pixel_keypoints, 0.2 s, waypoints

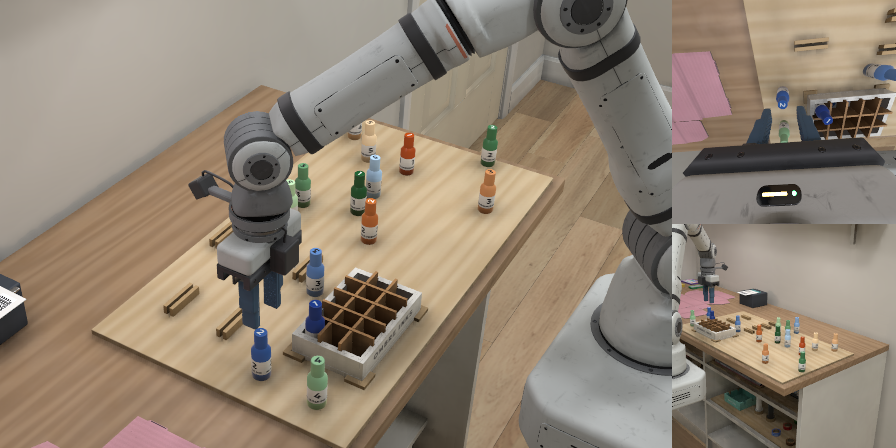R -91 103 1189, -3 82 58, 51 -49 71, 36. Camera 894, 3 -82 -58

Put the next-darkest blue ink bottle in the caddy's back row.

R422522506411657506436620506
